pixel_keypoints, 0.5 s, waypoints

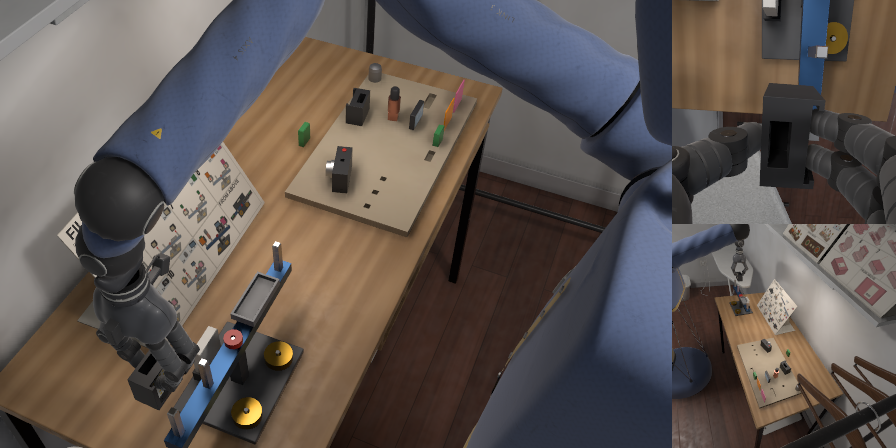R -261 199 1039, 0 67 74, 91 31 -27, 28, tips 0 -25 176, 15 26 177, -15 25 177. Base. Camera 1156, 0 -68 -73

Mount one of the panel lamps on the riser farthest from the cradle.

R289711446298775448318788452t500518494i500486496m500485495 B500500500
